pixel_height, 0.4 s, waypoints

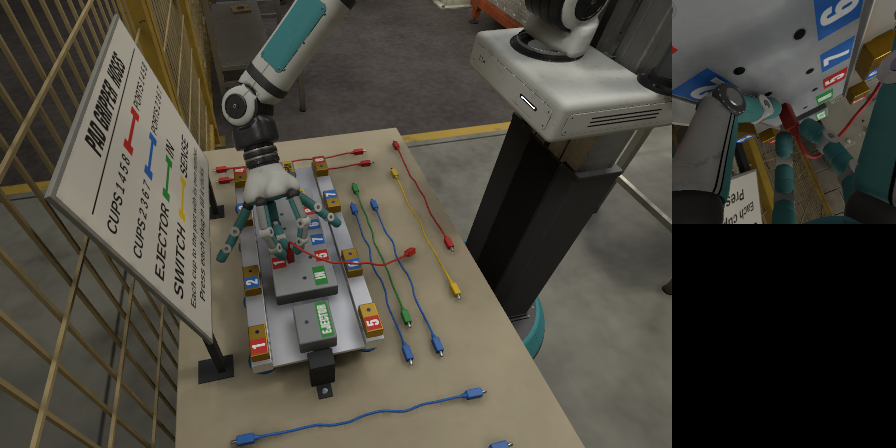R -82 555 466, 26 74 -62, 29 -67 -68, 28, tips 0 -18 143, 112 -37 130, 14 20 146, -14 19 146, -111 -36 131. Base. Camera 668, 1 73 69, 100 -1 0

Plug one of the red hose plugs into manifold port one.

R285245118500500500517t500477506i500500500m502501500r499501500l498499498 B500500500
